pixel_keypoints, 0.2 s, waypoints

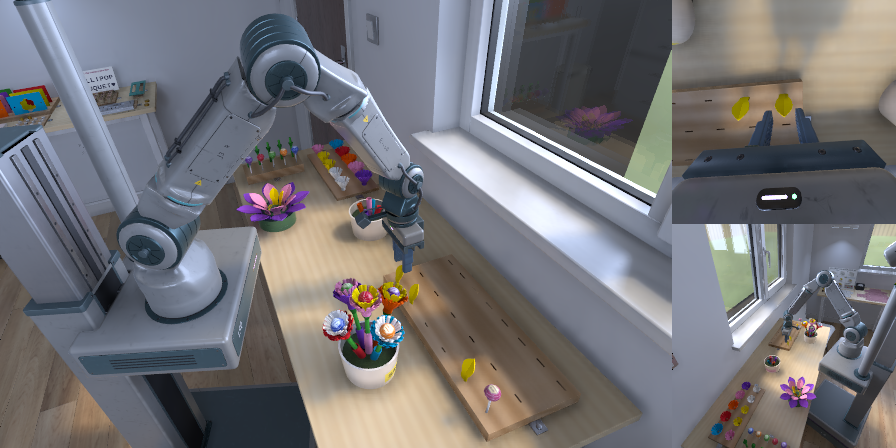R 154 86 951, 11 80 59, -33 -53 78, 32. Base. Camera 704, -9 -80 -59

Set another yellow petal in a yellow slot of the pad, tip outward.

R564492501571565501559544501 B500500500
